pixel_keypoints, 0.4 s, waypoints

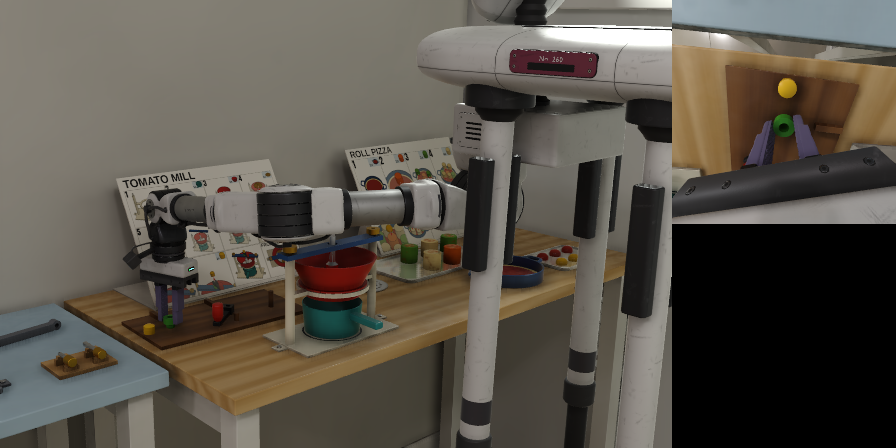R -330 183 1698, -2 97 24, -87 -13 48, 27. Base. Camera 622, 1 -97 -24

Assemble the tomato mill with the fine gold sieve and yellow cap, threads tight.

R336534497342622501334619493 B500500500
